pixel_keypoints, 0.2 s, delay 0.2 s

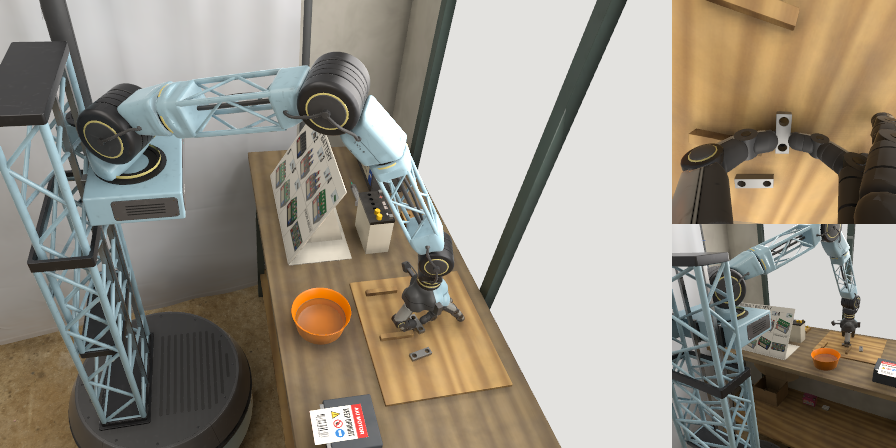R 218 265 1426, -4 71 70, 91 -27 32, 12, tips 0 -20 158, 30 115 165, 0 15 160, -30 114 165. Base. Camera 1168, 8 -73 -68

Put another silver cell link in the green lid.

R588593492578637493584634491t500501499i500496503m500497498r500496503 B500500500
